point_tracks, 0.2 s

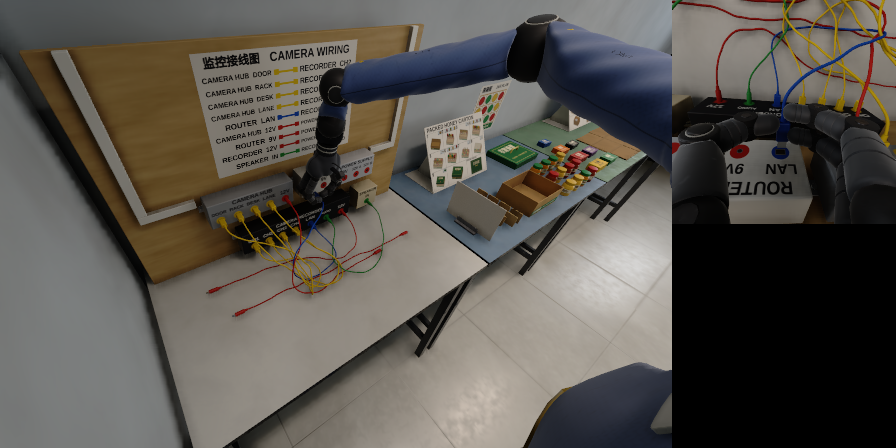R -59 -85 984, -17 70 69, -79 32 -52, 6, tips 0 -17 159, 15 8 160, -15 15 161. Base. Camera 822, 6 -73 -68
0: (322.4, 166.9, 0.901)
1: (320.3, 196.2, 0.991)
2: (313.9, 198.3, 0.978)
3: (0.000, -0.017, 0.159)
4: (0.015, 0.008, 0.160)
5: (-0.015, 0.015, 0.161)
base: (0.000, 0.000, 0.000)

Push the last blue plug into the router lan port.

0: (322.1, 166.6, 0.902)
1: (319.4, 196.1, 0.990)
2: (314.4, 197.8, 0.980)
3: (0.000, 0.003, 0.146)
4: (0.015, -0.008, 0.150)
5: (-0.015, -0.003, 0.151)
